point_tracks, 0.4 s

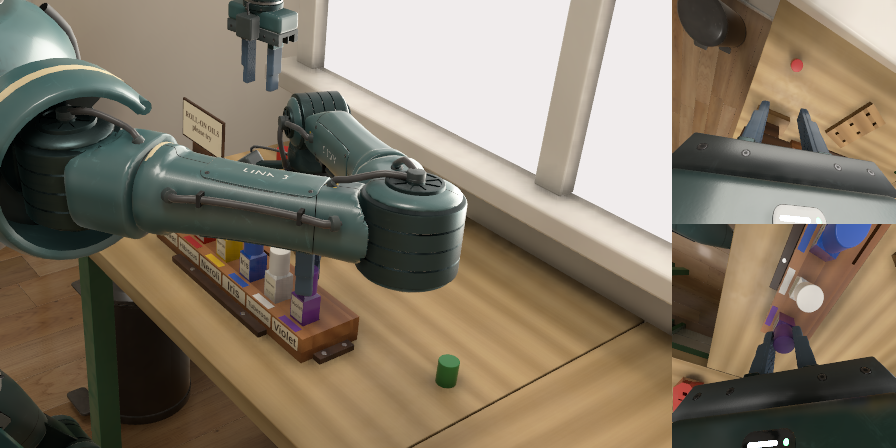R -35 66 1116, -7 87 49, 21 -47 86, 25. L -123 -237 1496, -7 87 49, 78 36 -51, 40. Base. Camera 699, 7 -87 -49
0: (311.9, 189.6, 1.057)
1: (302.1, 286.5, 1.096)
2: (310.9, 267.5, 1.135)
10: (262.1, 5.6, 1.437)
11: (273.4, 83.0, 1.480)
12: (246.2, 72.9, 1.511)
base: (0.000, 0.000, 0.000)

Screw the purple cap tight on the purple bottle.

0: (312.3, 190.2, 1.056)
1: (298.8, 278.4, 1.112)
2: (313.8, 275.5, 1.120)
10: (261.8, 5.8, 1.437)
11: (273.1, 83.1, 1.481)
12: (246.0, 73.0, 1.512)
